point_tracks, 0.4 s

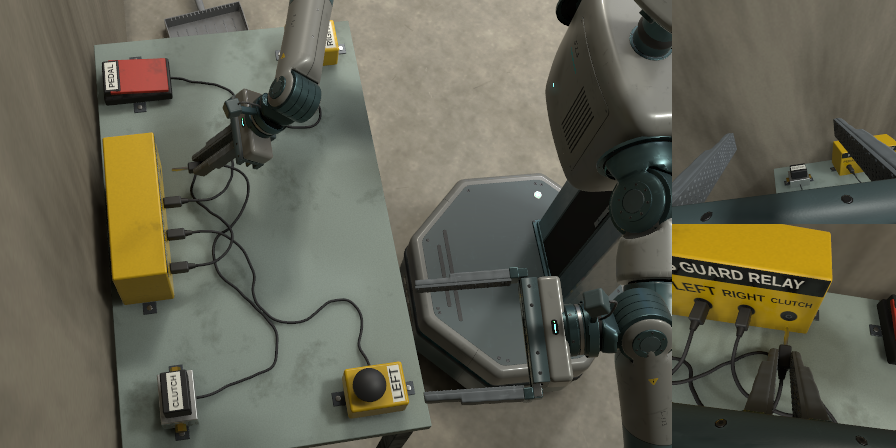R -246 -110 1651, -69 39 61, -16 -91 39, 16. L 115 145 1122, -99 9 10, -5 -94 33, 128. Base. Camera 1539, 7 -41 -91
0: (241.5, 133.2, 1.578)
1: (201.6, 171.4, 1.644)
2: (199.6, 154.1, 1.658)
10: (525.9, 332.4, 1.110)
11: (423.1, 282.2, 1.146)
12: (433.2, 399.7, 1.097)
base: (0.000, 0.000, 0.000)

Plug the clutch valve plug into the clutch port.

0: (234.6, 134.3, 1.577)
1: (194.5, 168.6, 1.647)
2: (193.4, 159.0, 1.655)
10: (525.7, 332.3, 1.110)
11: (423.0, 282.2, 1.146)
12: (433.1, 399.6, 1.097)
